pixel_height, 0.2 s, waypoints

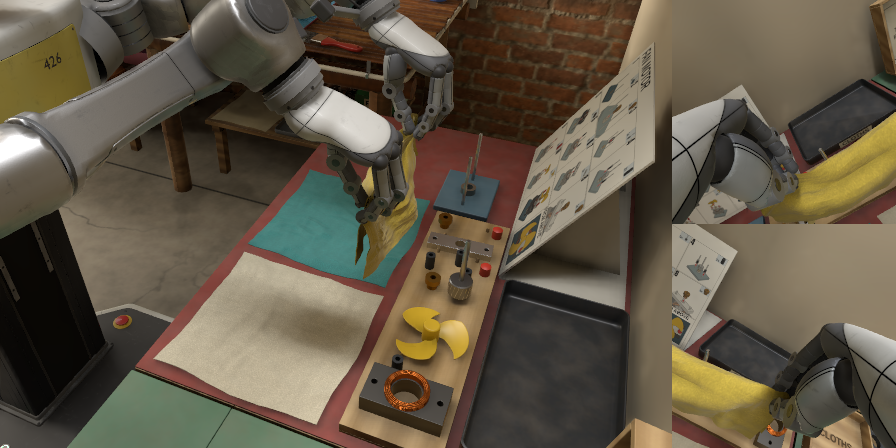R 39 410 552, 10 99 7, 92 -6 -39, 0, tips 18 44 133, 24 59 135, 6 62 135, -11 55 131. L 109 410 721, 1 99 -12, -92 6 39, 0, tips 18 -46 133, 24 -61 135, 7 -59 135, -11 -54 132. Base. Camera 677, 0 63 78, 100 -1 0

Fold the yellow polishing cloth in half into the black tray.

R387213272499500498499t501517493i498489495m499494497r500500500 L432135271499500498500t501484493i498512495m500505498r500500500 B500500500
